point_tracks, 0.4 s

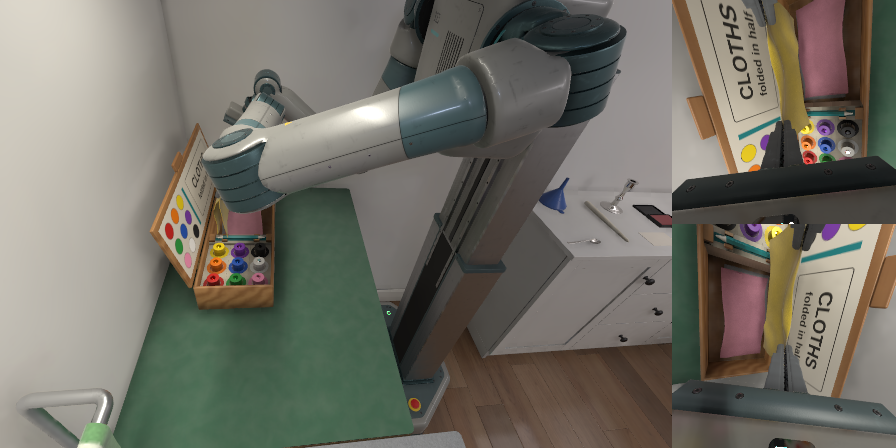R -327 -196 1011, -56 67 49, -82 -35 -46, 2. L -305 -82 881, -56 67 49, 82 36 45, 2. Camera 1546, 12 -75 -65
0: (244.8, 127.2, 0.952)
1: (231.7, 160.7, 1.016)
2: (224.6, 157.4, 1.005)
10: (239.8, 158.0, 0.823)
11: (224.9, 194.0, 0.886)
12: (216.7, 190.6, 0.876)

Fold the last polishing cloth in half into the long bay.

0: (241.8, 123.3, 0.994)
1: (231.2, 156.3, 1.060)
2: (224.1, 153.3, 1.050)
10: (236.6, 151.9, 0.864)
11: (224.5, 187.3, 0.930)
12: (216.3, 184.2, 0.920)
